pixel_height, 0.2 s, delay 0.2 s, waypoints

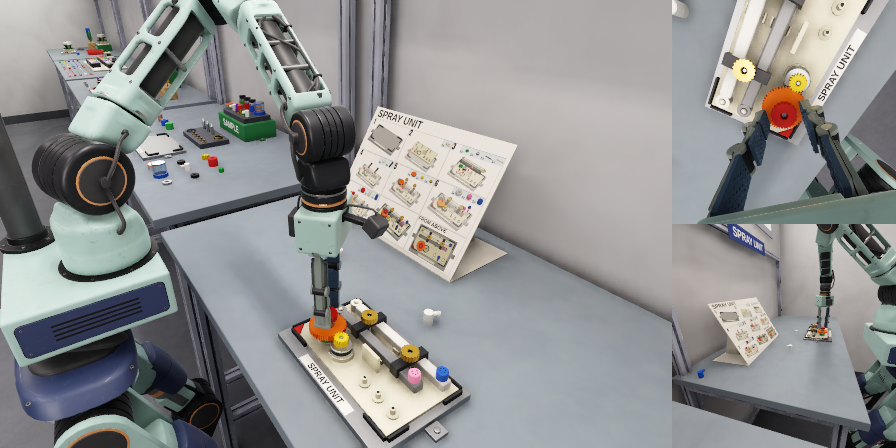R -19 436 545, 0 100 1, -26 1 -97, 42. Base. Camera 525, -1 47 88, 100 1 0

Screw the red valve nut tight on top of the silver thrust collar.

R326304088500389501500 B500500500
